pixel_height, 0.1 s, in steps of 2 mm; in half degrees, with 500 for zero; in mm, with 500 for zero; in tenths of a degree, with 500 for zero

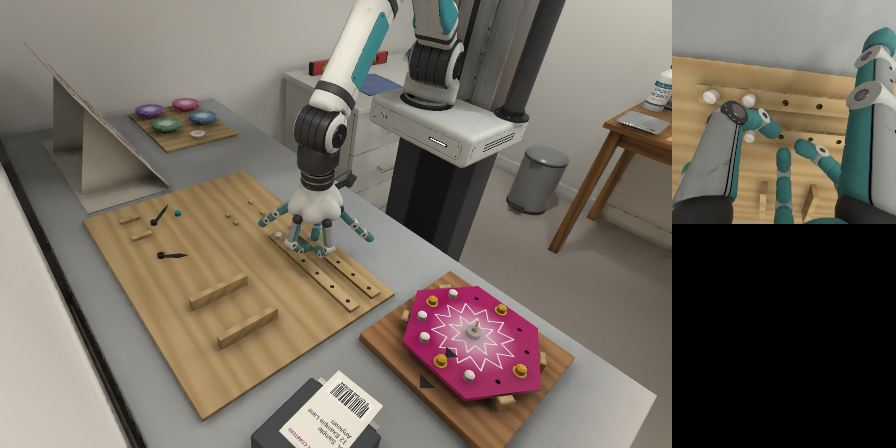R -1 532 625, 0 100 0, -11 0 -99, 24, tips 0 -20 132, 111 -36 131, 12 17 133, -12 16 133, -112 -36 130. Base. Camera 1378, 5 60 80, 100 -8 0

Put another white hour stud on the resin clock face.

R294241421500509500500i503499497m500500500r500500500l500500500 B500500500
